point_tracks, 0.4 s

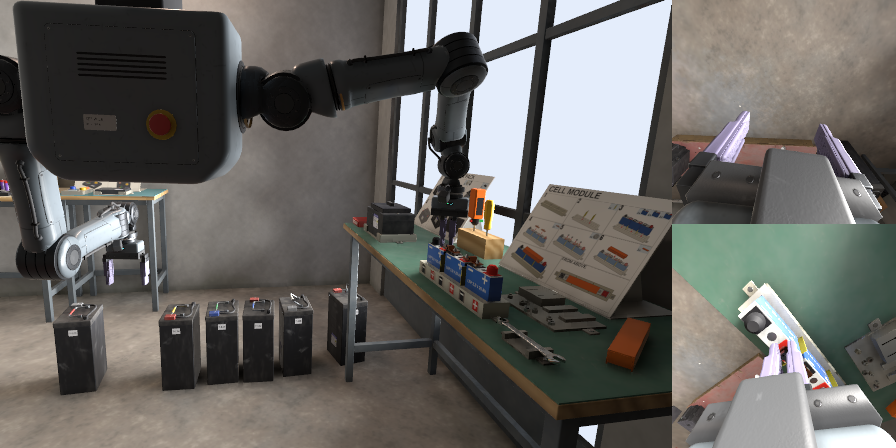R 304 48 1107, -4 98 18, 96 9 -27, 12. L -643 173 1242, -3 98 19, 100 2 7, 94. Base. Camera 1175, 3 -98 -19
0: (449.4, 197.1, 1.085)
1: (439.5, 239.9, 1.111)
2: (451.5, 241.1, 1.102)
10: (124.0, 241.4, 1.219)
11: (145.5, 279.5, 1.245)
12: (107.3, 279.0, 1.238)
base: (0.000, 0.000, 0.000)

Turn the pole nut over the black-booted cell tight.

0: (451.6, 197.4, 1.081)
1: (445.5, 240.1, 1.112)
2: (449.8, 241.8, 1.094)
10: (124.2, 241.4, 1.219)
11: (145.6, 279.5, 1.245)
12: (107.5, 279.0, 1.238)
